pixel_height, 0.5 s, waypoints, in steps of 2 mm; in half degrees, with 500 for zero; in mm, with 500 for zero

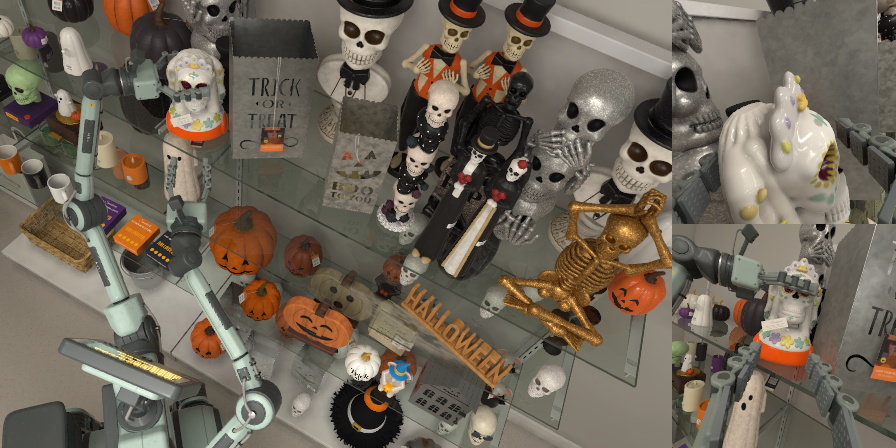R -189 959 837, -11 -14 98, 99 0 11, 58. L -180 844 1032, 94 0 35, 35 1 -94, 116. Camera 2412, 13 80 59, 99 -16 0

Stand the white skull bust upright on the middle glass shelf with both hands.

R189165727 L203072784500500500460
